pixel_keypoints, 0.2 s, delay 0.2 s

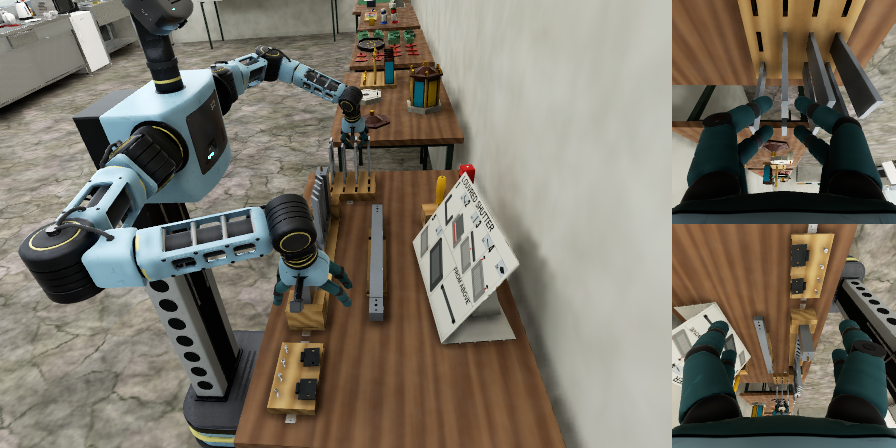R -44 128 769, 10 58 81, -99 0 12, 112, tips 19 -66 131, 19 66 131, -19 66 131, -19 -66 131. L 74 -320 1574, 11 46 88, -99 1 12, 22, tips 18 18 131, 19 -20 131, -19 -20 131, -19 20 131. Base. Camera 892, -8 -81 -59

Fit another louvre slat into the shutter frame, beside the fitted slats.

R465551500 L516354510516385509521384510t500490500i500509500m500505501r500492501 B500500500
